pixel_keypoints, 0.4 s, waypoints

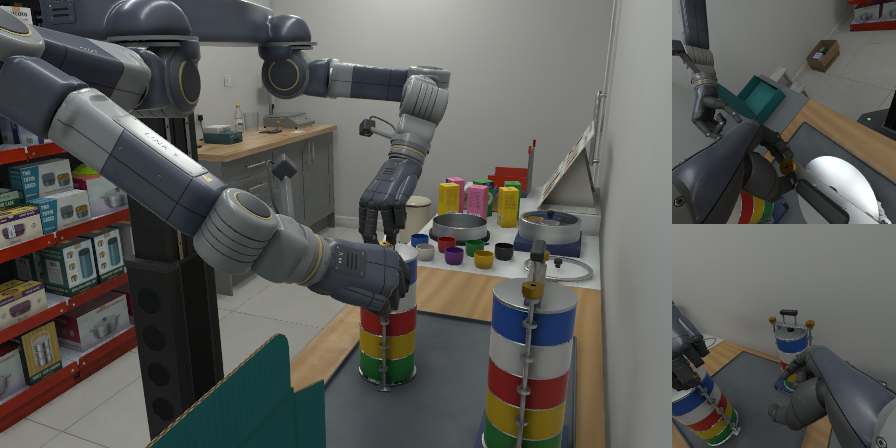R 55 86 711, 22 47 86, 97 -5 -22, 24, tips 15 19 125, 15 74 125, 6 43 74, -10 40 66, -21 39 59. L 80 30 901, 10 93 36, 66 -34 67, 19, tips 16 -29 124, 24 -62 126, 6 -63 125, -10 -43 57, -22 -42 52. Base. Camera 575, -2 -96 -29

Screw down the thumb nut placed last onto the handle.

R525539499526596498555596500t500500500i500499500m500500500r500500500l500500499 L538420511553525485540527516t498492498i499505498m500503499r500500500l500500499 B500500500
